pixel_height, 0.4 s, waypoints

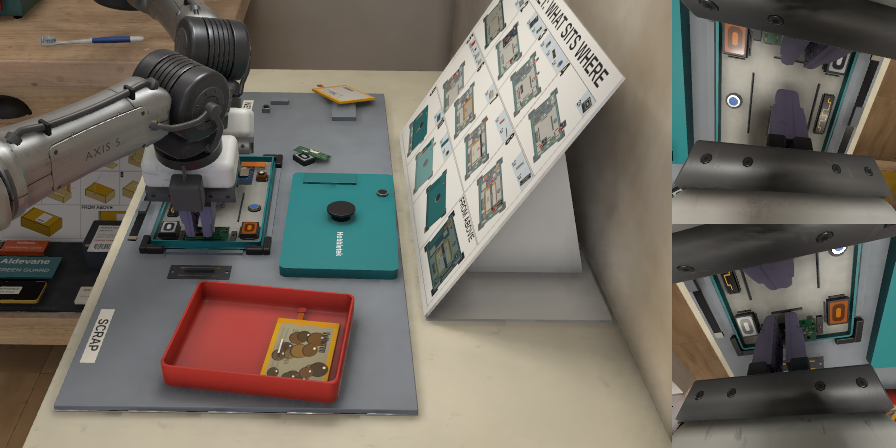R -149 481 773, 0 97 24, 100 0 -1, 8. L -144 488 837, 0 90 -43, -100 0 1, 0. Base. Camera 518, 1 53 85, 100 -1 0

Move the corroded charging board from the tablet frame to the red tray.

R198208050500501500492 L211184043500500500501 B500500500
